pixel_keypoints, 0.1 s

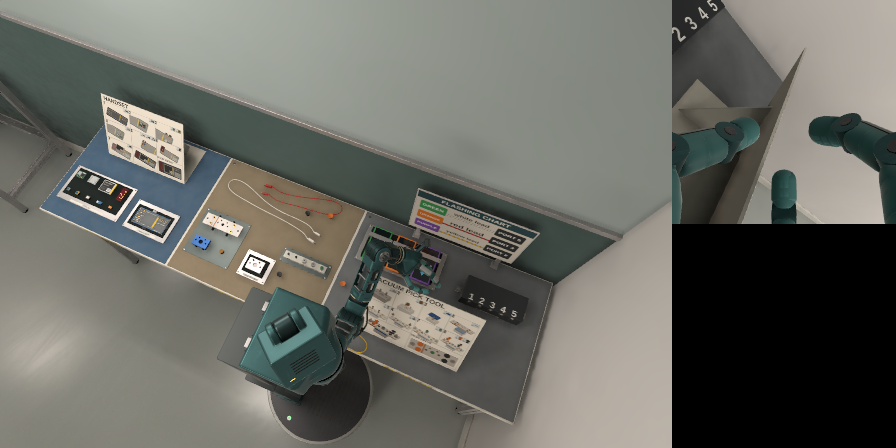R 325 205 1574, 71 68 18, -36 57 -74, 40, tips 0 -28 152, 25 14 153, -25 14 153. Base. Camera 1848, -3 -40 -91

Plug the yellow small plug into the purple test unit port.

R567560510593587508590602513t500505500i496497500m504497500 B500500500
